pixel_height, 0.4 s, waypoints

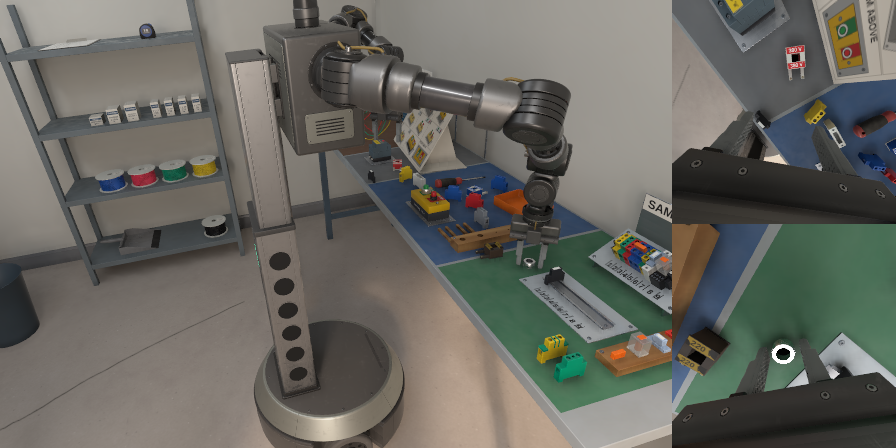R 451 683 974, 0 100 0, 91 0 -42, 41. L 150 542 1632, 0 100 0, 87 0 -49, 80. Base. Camera 698, -4 48 88, 100 8 0

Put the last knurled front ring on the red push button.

R528259017500500500500 L386137156500500500500 B500500500
